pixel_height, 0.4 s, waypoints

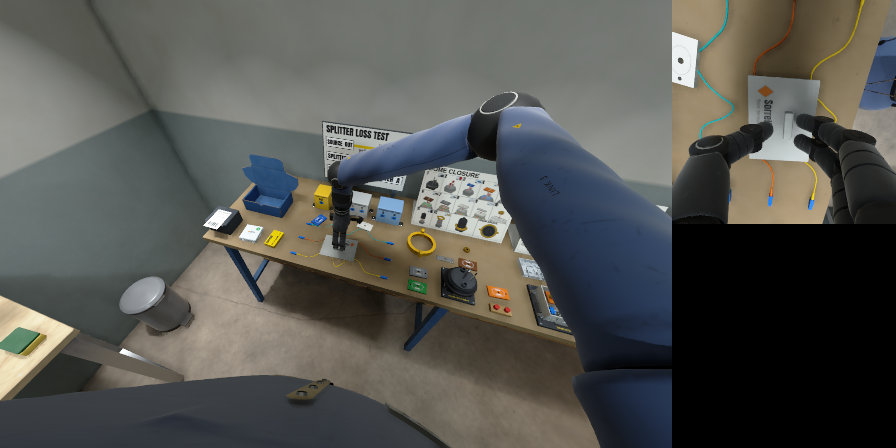R 23 785 619, 1 100 0, -24 0 -97, 28, tips 0 -26 177, 15 25 178, -15 25 179. Base. Camera 856, 0 74 67, 100 0 0

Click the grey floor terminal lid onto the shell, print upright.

R338246030501501500500t500500500i500500500m500500500 B500500500
